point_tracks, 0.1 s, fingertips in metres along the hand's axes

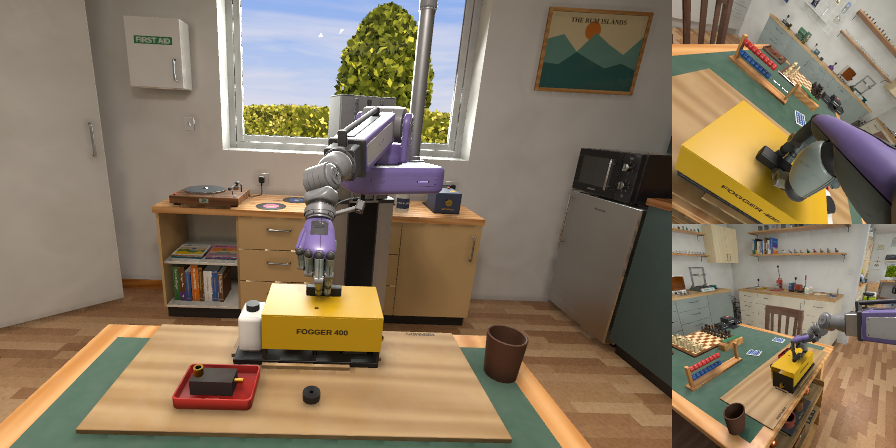R -24 125 704, -5 97 22, 0 22 -98, 11, tips 15 35 122, 23 61 123, 6 61 123, -8 28 65, -17 31 57. Base. Camera 758, 5 -96 -28
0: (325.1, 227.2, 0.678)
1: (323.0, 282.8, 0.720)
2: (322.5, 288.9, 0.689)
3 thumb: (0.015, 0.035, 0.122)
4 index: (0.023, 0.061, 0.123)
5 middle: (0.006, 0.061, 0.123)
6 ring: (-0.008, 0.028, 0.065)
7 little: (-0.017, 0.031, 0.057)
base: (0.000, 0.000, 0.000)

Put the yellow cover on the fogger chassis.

0: (324.8, 234.5, 0.686)
1: (322.4, 290.6, 0.720)
2: (322.1, 294.6, 0.700)
3 thumb: (0.018, 0.053, 0.115)
4 index: (0.021, 0.050, 0.120)
5 middle: (0.005, 0.051, 0.118)
6 ring: (-0.008, 0.028, 0.064)
7 little: (-0.016, 0.030, 0.058)
